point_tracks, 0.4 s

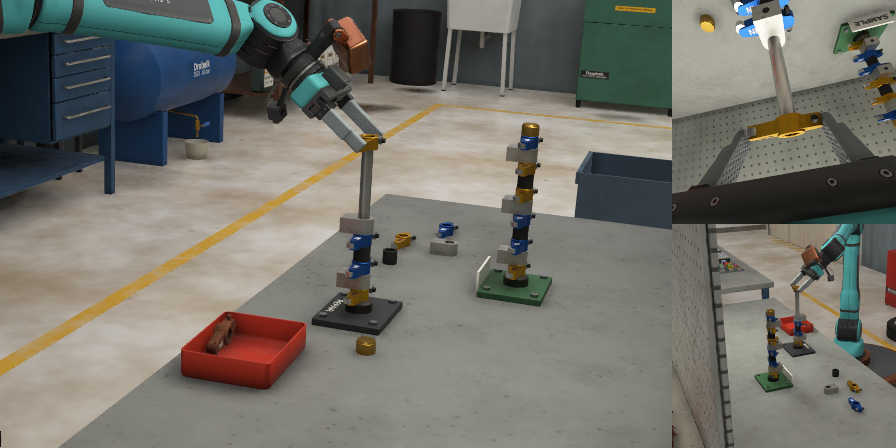R 45 -131 1708, 69 72 -5, 31 -23 92, 82. Camera 615, 5 -96 -26
0: (309.8, 80.9, 1.714)
1: (354.4, 142.4, 1.661)
2: (373.9, 131.5, 1.755)

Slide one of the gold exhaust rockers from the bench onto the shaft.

0: (309.3, 90.0, 1.718)
1: (354.8, 151.2, 1.669)
2: (372.4, 140.9, 1.754)
